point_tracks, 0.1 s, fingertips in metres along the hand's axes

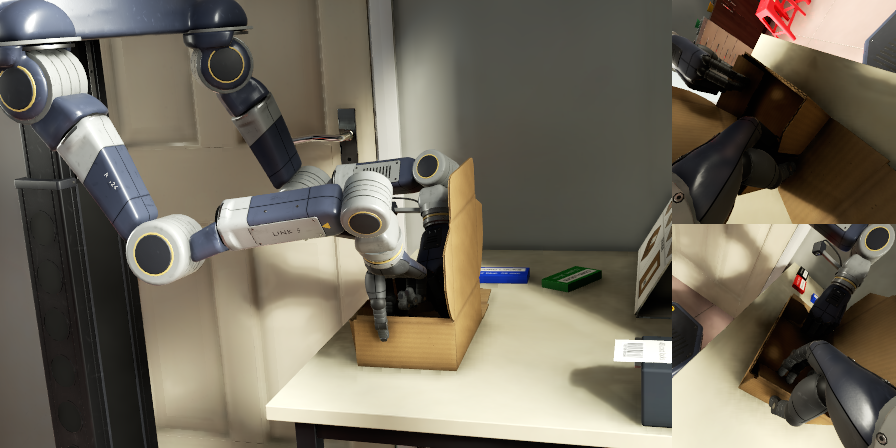R 79 153 1339, 6 98 20, 35 -21 92, 28, tips 17 25 123, 21 71 126, 4 66 123, -10 40 67, -21 39 60. L 189 142 1528, 37 91 20, 45 -36 82, 0, tips 17 -40 124, 21 -54 127, 3 -50 122, -10 -41 65, -22 -39 60. Base. Camera 498, -7 -97 -21
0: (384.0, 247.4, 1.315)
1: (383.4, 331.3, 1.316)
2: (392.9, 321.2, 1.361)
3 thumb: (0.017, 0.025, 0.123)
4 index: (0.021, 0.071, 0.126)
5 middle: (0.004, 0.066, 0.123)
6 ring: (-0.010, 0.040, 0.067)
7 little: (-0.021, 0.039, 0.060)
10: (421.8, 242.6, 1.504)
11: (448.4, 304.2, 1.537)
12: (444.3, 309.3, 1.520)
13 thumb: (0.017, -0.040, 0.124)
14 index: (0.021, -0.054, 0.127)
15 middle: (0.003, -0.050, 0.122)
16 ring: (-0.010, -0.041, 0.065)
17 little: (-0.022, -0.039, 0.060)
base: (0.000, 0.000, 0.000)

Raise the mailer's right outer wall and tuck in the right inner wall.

0: (389.3, 251.9, 1.336)
1: (386.0, 334.2, 1.326)
2: (392.5, 330.8, 1.357)
3 thumb: (0.017, 0.029, 0.123)
5 middle: (0.004, 0.064, 0.123)
6 ring: (-0.011, 0.040, 0.066)
7 little: (-0.021, 0.039, 0.059)
10: (422.9, 250.3, 1.508)
11: (448.5, 311.7, 1.541)
12: (444.3, 316.9, 1.525)
13 thumb: (0.018, -0.058, 0.117)
14 index: (0.022, -0.058, 0.128)
15 middle: (0.004, -0.042, 0.119)
16 ring: (-0.010, -0.040, 0.067)
17 little: (-0.021, -0.039, 0.060)
